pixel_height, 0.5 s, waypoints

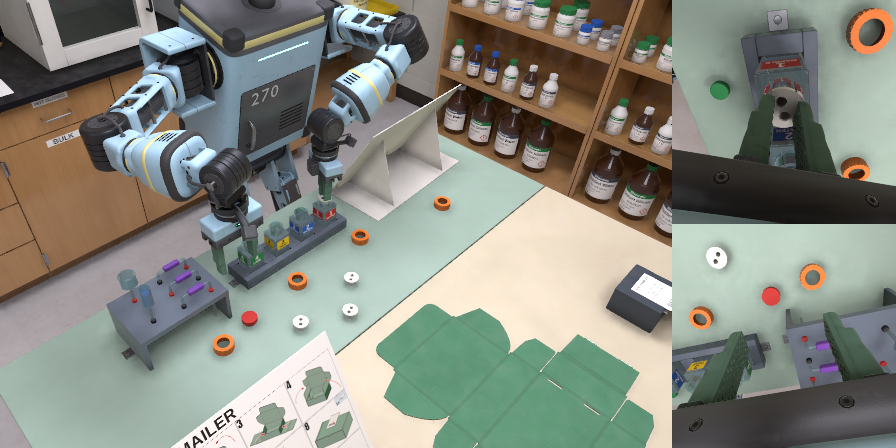R -184 783 800, 0 100 0, -71 0 -70, 65. L -15 920 1195, 0 100 0, 43 0 -90, 18. Base. Camera 1044, 1 65 76, 100 -2 0

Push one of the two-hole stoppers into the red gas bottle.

R248267232500497500493 L326189137500500500499 B500500500
